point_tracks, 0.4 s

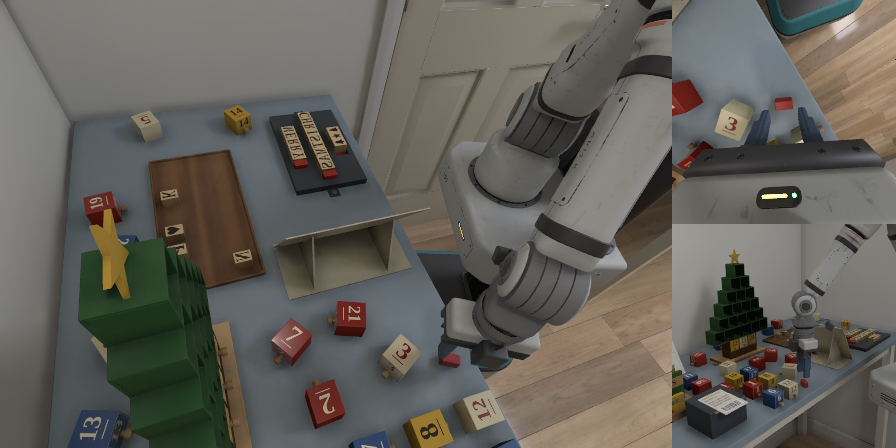R 188 195 568, -12 60 79, 98 21 -1, 40. Base. Camera 601, 11 -60 -79
0: (495.2, 320.6, 0.473)
1: (439.8, 347.6, 0.568)
2: (478.6, 356.0, 0.567)
base: (0.000, 0.000, 0.000)

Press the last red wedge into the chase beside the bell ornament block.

0: (486.5, 328.2, 0.493)
1: (434.4, 353.2, 0.588)
2: (471.8, 361.1, 0.587)
